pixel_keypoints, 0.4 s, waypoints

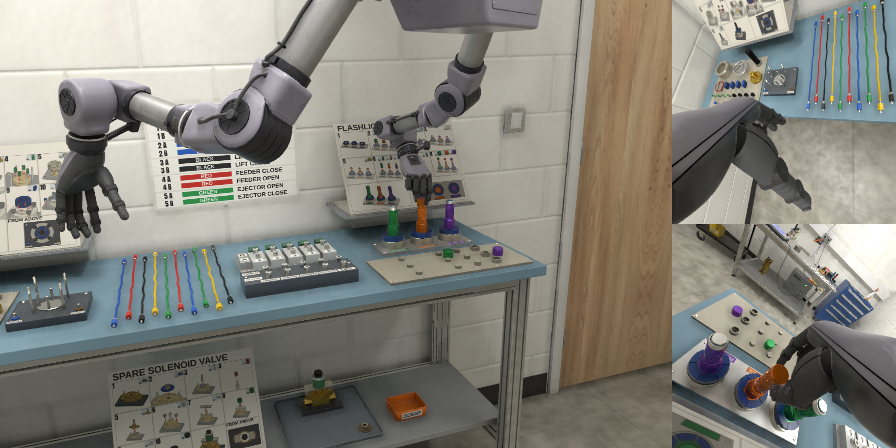R 256 -74 1642, 3 96 27, 30 25 -92, 15, tips 15 25 124, 22 67 125, 5 44 74, -11 40 66, -27 38 59. L -423 -4 1002, 35 93 8, 76 -24 -60, 96, tips 15 12 123, 26 -105 124, 5 -106 125, -16 -106 122, -40 -102 103. Base. Camera 1402, -3 -96 -28

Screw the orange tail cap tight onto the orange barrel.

R584403500583461496584463504t501508498i500492498m500500497r500500497l500500498 B500500500
